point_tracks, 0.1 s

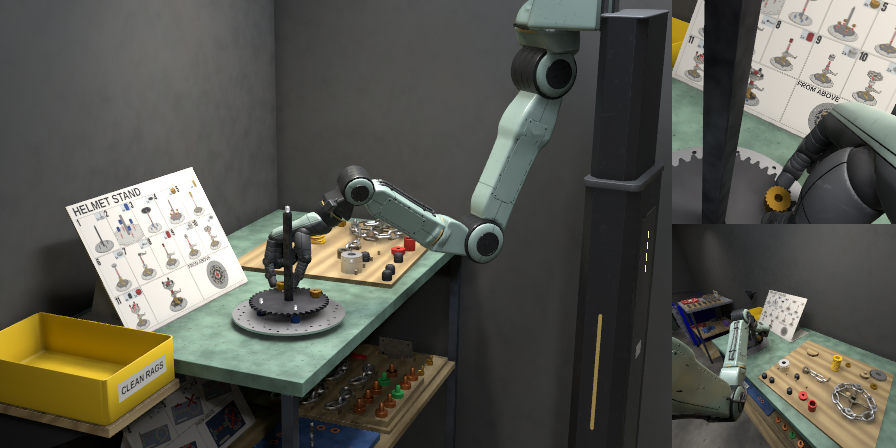R -115 124 2123, -17 99 -3, -91 -14 38, 13, tips 19 34 149, 21 78 150, 8 54 76, -13 52 67. Camera 763, 0 -96 -27
0: (291.3, 225.8, 2.127)
1: (288.8, 281.4, 2.117)
2: (275.3, 278.9, 2.129)
3: (0.019, 0.034, 0.149)
4: (0.021, 0.078, 0.150)
5: (0.008, 0.054, 0.076)
6: (-0.013, 0.052, 0.067)

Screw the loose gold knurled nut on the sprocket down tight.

0: (285.5, 225.4, 2.130)
1: (289.0, 280.9, 2.121)
2: (274.0, 279.8, 2.124)
